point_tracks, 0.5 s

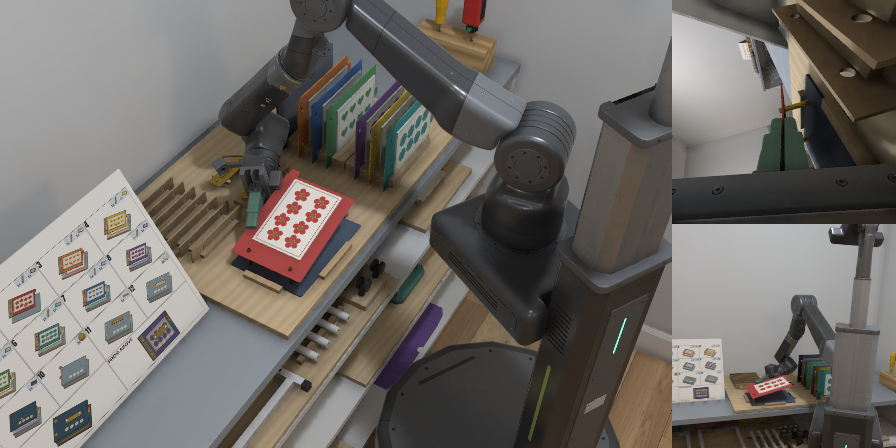R -155 1 1578, -7 83 -55, 13 55 82, 1. Base. Camera 1961, -1 -72 -69
0: (259.3, 171.5, 1.644)
1: (250.3, 220.1, 1.570)
2: (252.8, 226.4, 1.587)
base: (0.000, 0.000, 0.000)

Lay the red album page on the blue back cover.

0: (258.7, 171.3, 1.639)
1: (249.4, 221.1, 1.565)
2: (254.4, 230.5, 1.596)
